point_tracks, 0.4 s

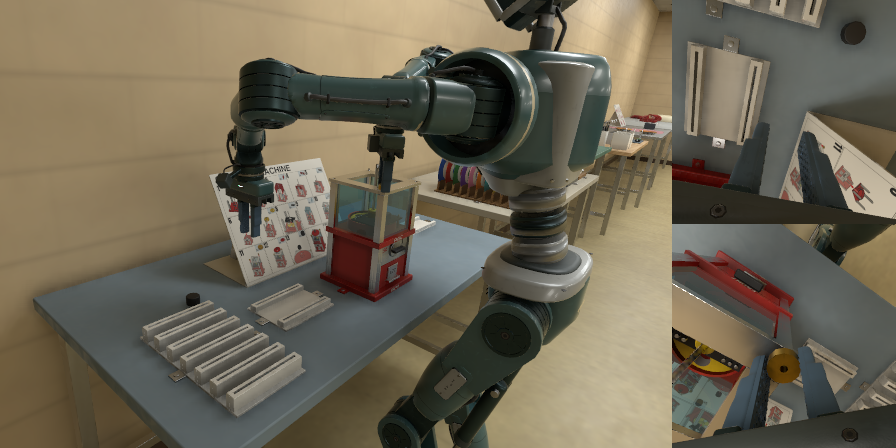R 111 -89 1005, -6 94 33, 10 34 -94, 26. L -196 12 997, -5 94 34, -77 -26 58, 26. Base. Camera 1255, 6 -94 -33
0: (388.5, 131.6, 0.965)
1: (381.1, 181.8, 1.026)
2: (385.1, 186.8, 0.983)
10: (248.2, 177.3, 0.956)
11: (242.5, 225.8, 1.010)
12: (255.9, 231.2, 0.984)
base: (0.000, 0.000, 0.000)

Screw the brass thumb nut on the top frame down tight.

0: (388.4, 131.6, 0.965)
1: (385.8, 183.7, 1.011)
2: (379.9, 184.8, 0.999)
10: (248.1, 177.4, 0.956)
11: (242.4, 225.9, 1.010)
12: (255.8, 231.2, 0.984)
